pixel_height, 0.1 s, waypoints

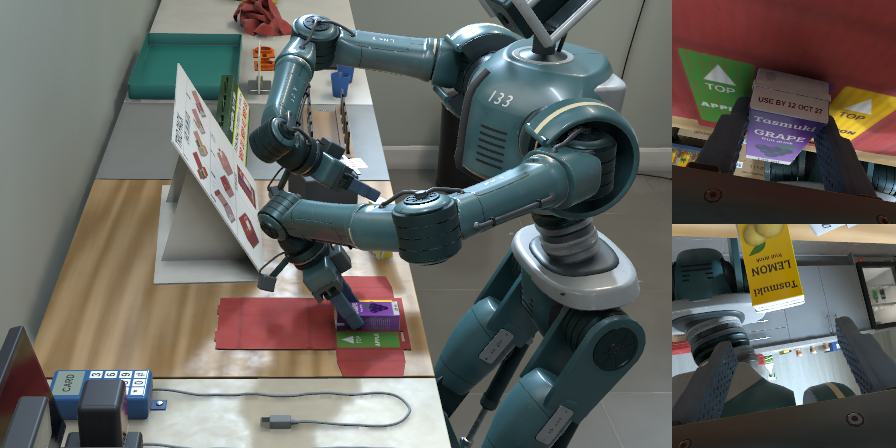R 63 785 1793, 72 56 42, -51 0 86, 76. L 53 907 1559, 56 83 4, -6 -1 100, 49. Base. Camera 932, 1 43 90, 100 -3 0

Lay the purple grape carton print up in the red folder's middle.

R359184147500501501500 L352311026500499501509 B499500500
